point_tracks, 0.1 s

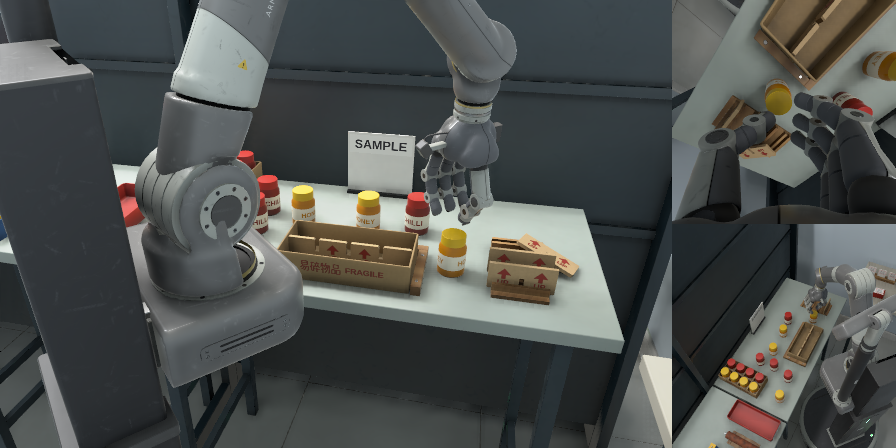R 222 -32 1003, 0 82 57, -42 -51 75, 22, tips 0 -24 176, 30 21 178, 0 22 178, -30 21 178. Camera 591, -1 -88 -48
0: (465.7, 146.0, 0.935)
1: (463.7, 211.3, 0.987)
2: (450.0, 199.9, 1.019)
3: (0.000, -0.024, 0.176)
4: (0.030, 0.021, 0.178)
5: (0.000, 0.022, 0.178)
6: (-0.030, 0.021, 0.178)

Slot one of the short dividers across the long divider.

0: (494.7, 154.0, 0.929)
1: (489.8, 220.2, 0.979)
2: (480.3, 207.0, 1.015)
3: (0.000, -0.025, 0.176)
4: (0.030, 0.022, 0.178)
5: (0.000, 0.023, 0.178)
6: (-0.030, 0.022, 0.178)
